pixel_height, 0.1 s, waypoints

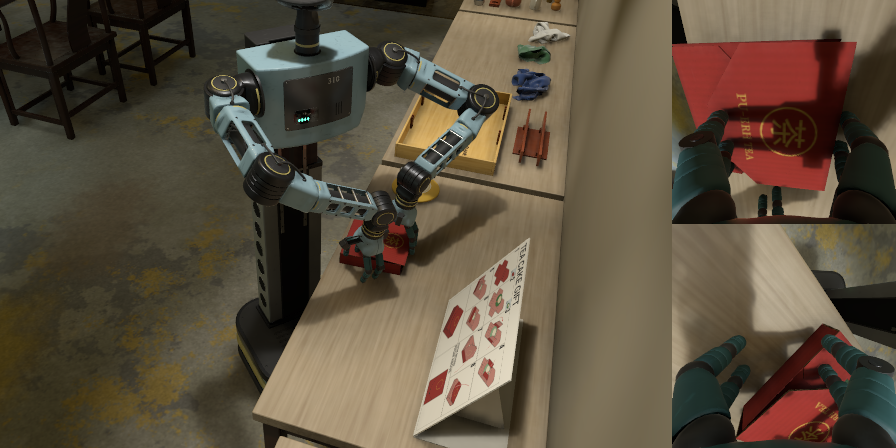R 93 1116 1213, -17 97 16, -48 -22 85, 78, tips 19 -47 131, 19 47 131, -19 47 131, -19 -47 131. L 183 1107 1308, -18 98 5, 95 19 -26, 112, tips 19 65 131, 19 -66 131, -19 -66 131, -19 65 132. Base. Camera 1157, 1 63 78, 100 -2 0

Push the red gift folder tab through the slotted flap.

R360265035496501500499t500500500m500475500r500500500 L390238048499500496499t500500499i500500500m500501500r500500500 B500500500
